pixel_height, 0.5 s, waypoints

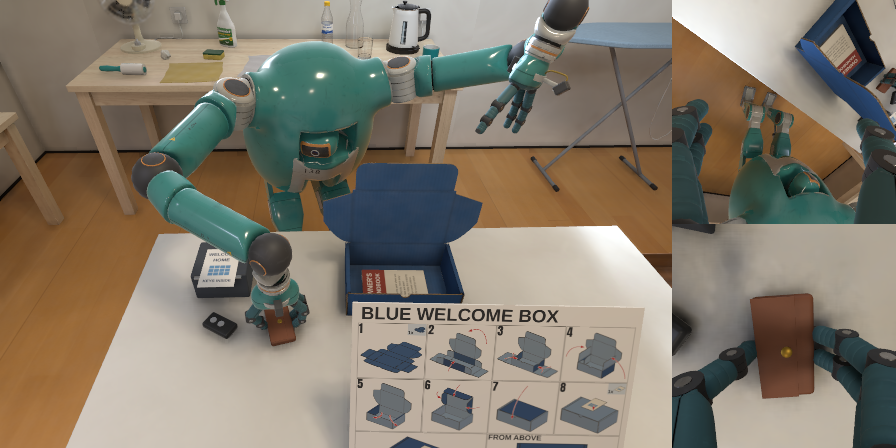R -112 713 534, -4 99 16, 96 -1 27, 46, tips 0 -31 145, 12 32 147, -12 33 146. L 353 403 814, -30 95 -8, -71 -28 -64, 126, tips 0 75 146, 12 -74 146, -12 -74 146. Base. Camera 734, 1 64 77, 100 -1 0

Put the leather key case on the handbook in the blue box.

R284285121500502499485t500518495i500484496m500485497 L498125331t500499500i500500500 B500500500
